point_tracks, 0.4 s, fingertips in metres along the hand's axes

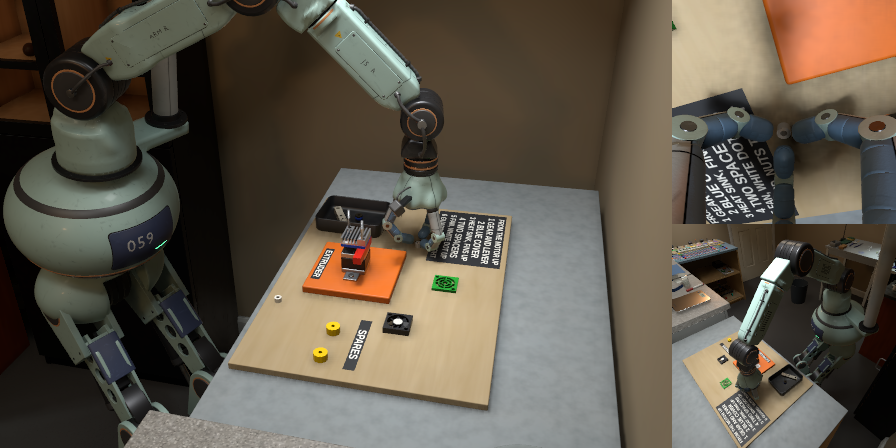R 152 36 1342, 3 87 49, -48 -41 78, 18, tips 0 -19 131, 14 8 130, -14 8 130. Base. Camera 717, -3 -87 -49
0: (419.2, 184.0, 1.284)
1: (423.6, 247.1, 1.327)
2: (411.8, 238.0, 1.357)
3 thumb: (0.000, -0.019, 0.131)
4 index: (0.014, 0.008, 0.130)
5 middle: (-0.014, 0.008, 0.130)
base: (0.000, 0.000, 0.000)

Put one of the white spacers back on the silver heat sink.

0: (418.7, 187.5, 1.286)
1: (423.5, 250.6, 1.329)
2: (411.0, 240.9, 1.361)
3 thumb: (0.000, -0.019, 0.133)
4 index: (0.017, 0.009, 0.132)
5 middle: (-0.017, 0.010, 0.132)
